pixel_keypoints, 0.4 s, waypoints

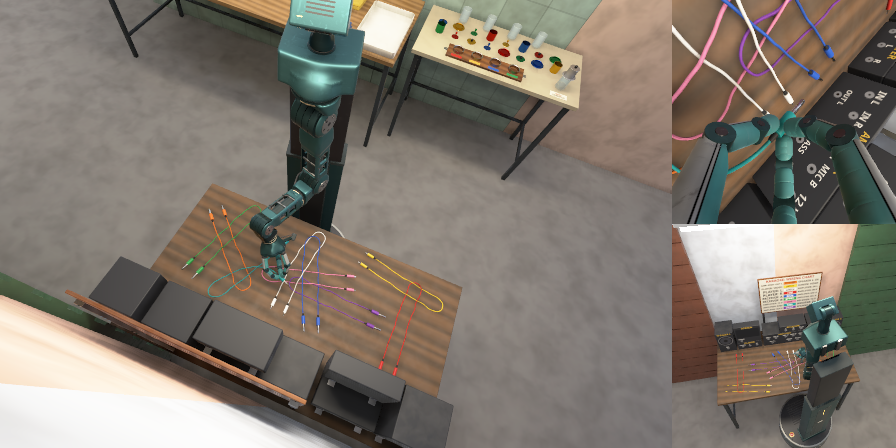R -211 189 1321, 18 91 37, 8 36 -93, 9, tips 0 -14 152, 8 4 150, -13 8 153. Base. Camera 1374, 11 -47 -88

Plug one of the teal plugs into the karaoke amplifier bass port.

R439535497442579481440582489t500504498i500500500m504496498 B500500500
